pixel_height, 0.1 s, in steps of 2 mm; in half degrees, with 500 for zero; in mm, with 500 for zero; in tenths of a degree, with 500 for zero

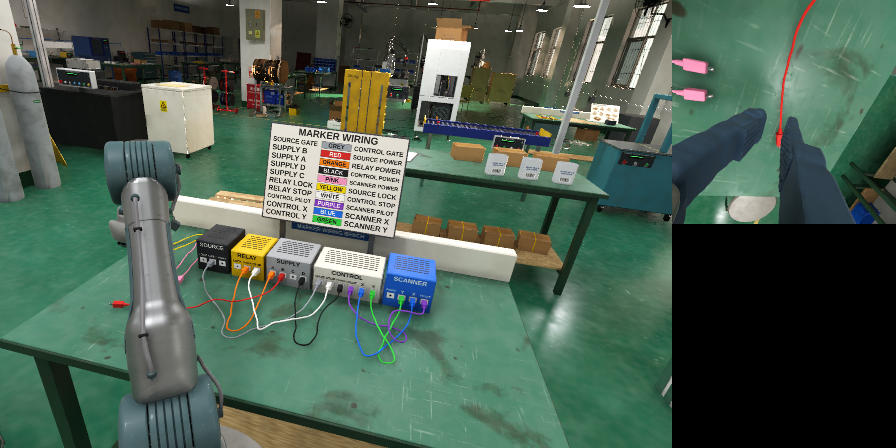R -476 576 874, -3 96 -27, -12 -27 -96, 21. Base. Camera 1481, 3 41 91, 100 -8 0

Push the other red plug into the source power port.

R124272450499482500500 B500500500
